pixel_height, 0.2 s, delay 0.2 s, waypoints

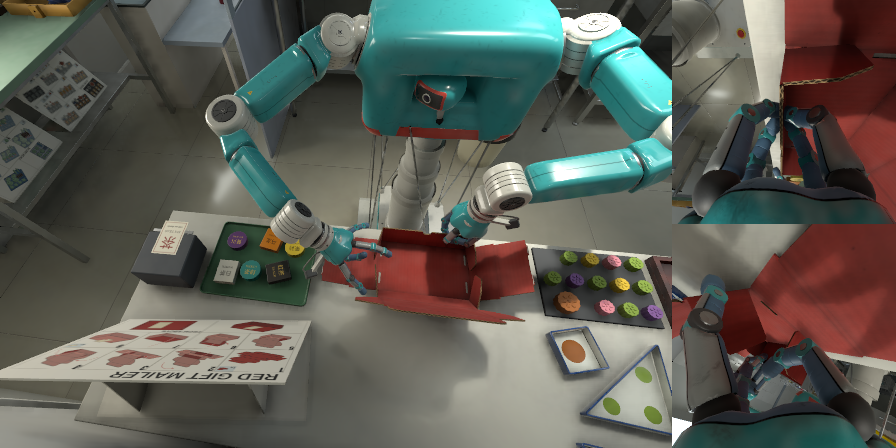R 44 695 326, 71 70 -9, 13 -1 99, 126, tips 0 -76 122, -18 0 94, 0 92 111, -66 0 123. L 248 680 375, -20 98 6, 60 17 -78, 1, tips 0 5 121, 9 0 122, 0 -10 122, -5 0 123. Base. Camera 732, -3 85 52, 100 4 0

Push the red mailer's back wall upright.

R364263036502496500499t500497499i500500490m500506495r501500499 L449238048501500501499t498473475i472499480m494533471r541500441 B500500500
